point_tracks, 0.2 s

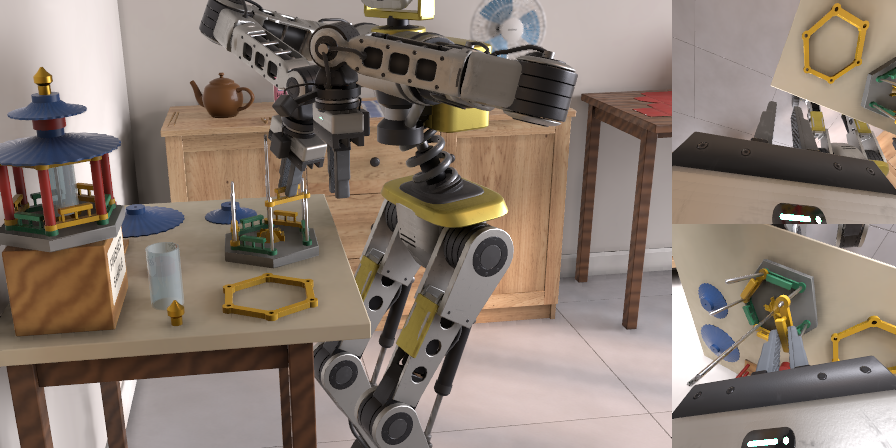R -87 -69 1473, -20 78 59, 56 58 -58, 13. L 5 -55 1212, 3 95 32, -27 -31 91, 22. Base. Camera 1358, -2 -94 -33
0: (298.4, 128.9, 1.402)
1: (282.3, 180.0, 1.483)
2: (291.9, 190.0, 1.464)
10: (336.2, 106.5, 1.173)
11: (334.4, 182.5, 1.231)
12: (342.1, 189.9, 1.192)
base: (0.000, 0.000, 0.000)

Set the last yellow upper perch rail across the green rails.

0: (299.0, 146.9, 1.412)
1: (284.8, 198.7, 1.489)
2: (290.6, 204.9, 1.477)
10: (336.2, 106.6, 1.173)
11: (334.3, 182.5, 1.231)
12: (342.1, 189.9, 1.192)
